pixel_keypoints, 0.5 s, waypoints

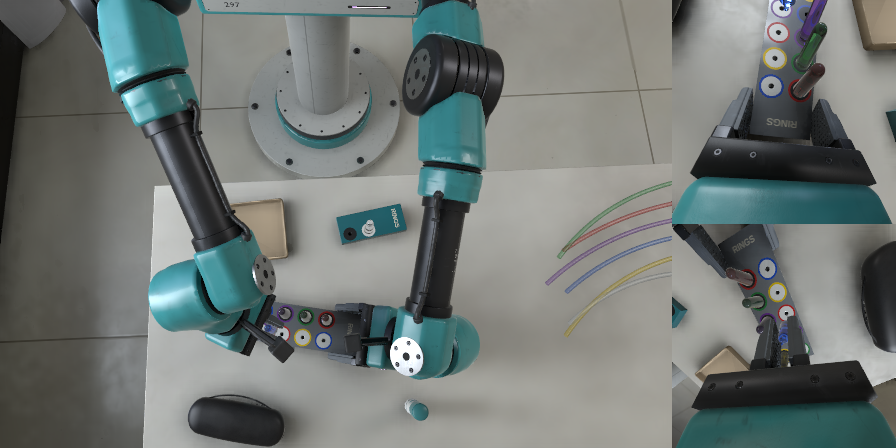R -107 163 809, 41 39 83, -39 89 -23, 12. L 13 184 872, -78 4 62, 15 -96 25, 70. Camera 913, -1 -24 -97

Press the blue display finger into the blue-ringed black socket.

R378591530425615525420632528 L566670510509627507503694511
